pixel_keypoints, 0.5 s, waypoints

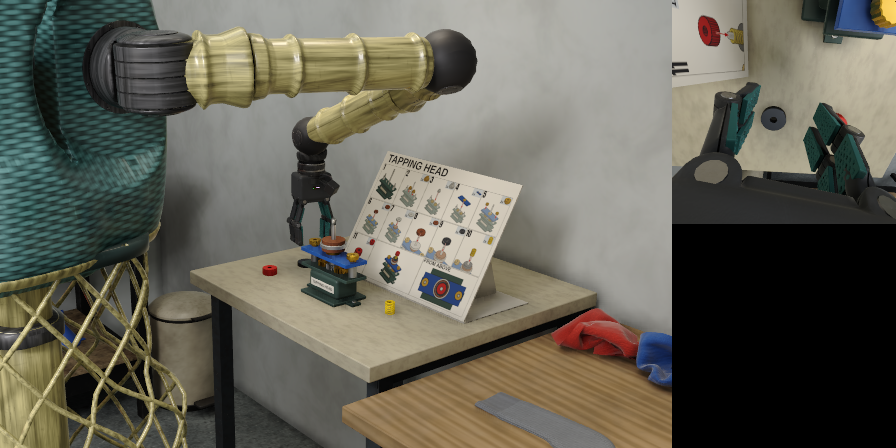R -56 25 2141, 0 96 27, -90 11 -41, 61. Base. Camera 708, 1 -96 -28

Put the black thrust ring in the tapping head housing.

R470459523486530521453535526 B500500500
